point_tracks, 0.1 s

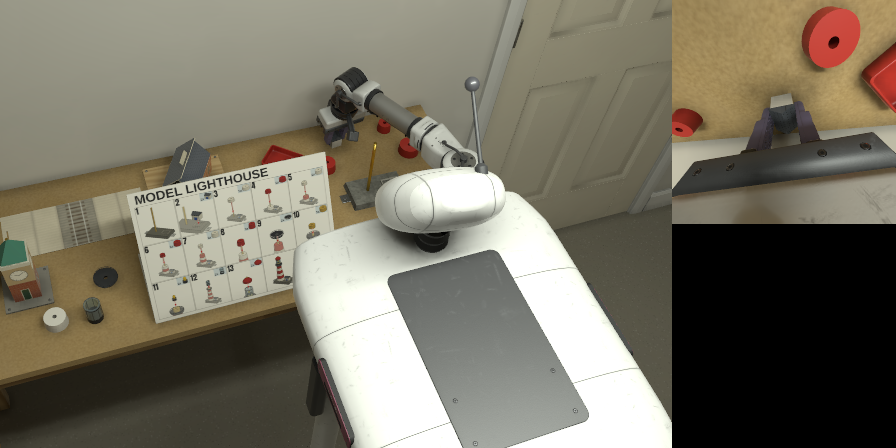R -3 -225 2088, -17 44 88, -87 34 -35, 30. Base. Camera 1548, 7 -60 -79
0: (342.1, 109.0, 1.983)
1: (342.1, 132.5, 2.097)
2: (325.1, 138.5, 2.079)
base: (0.000, 0.000, 0.000)

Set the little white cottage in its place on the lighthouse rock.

0: (341.8, 107.3, 1.976)
1: (341.6, 131.8, 2.089)
2: (327.1, 135.4, 2.077)
